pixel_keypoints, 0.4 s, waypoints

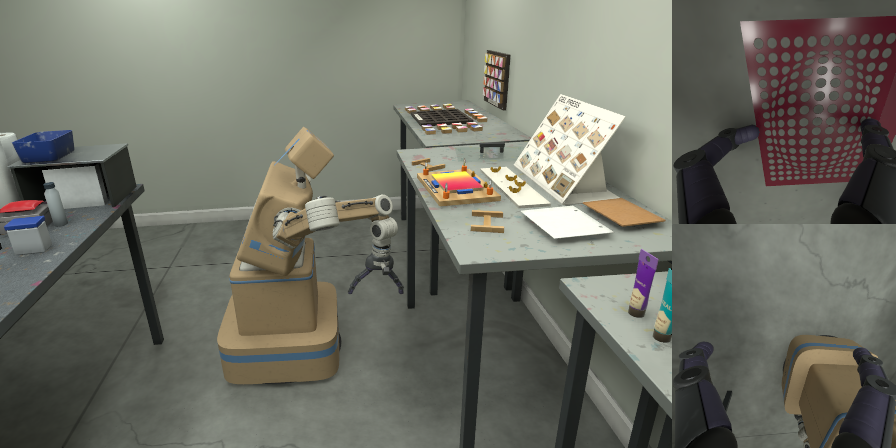R 134 230 1645, -8 92 40, -99 -2 -15, 126, tips 0 -87 138, 0 87 138. L -172 408 2630, 3 91 40, -100 4 -1, 110, tips 0 93 135, 0 -34 131. Base. Camera 1412, -6 -92 -40

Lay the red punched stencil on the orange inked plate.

R542553500559600500517600500t500500500i500500500 L466582500457612500477611500t500488506i500502499 B500501500
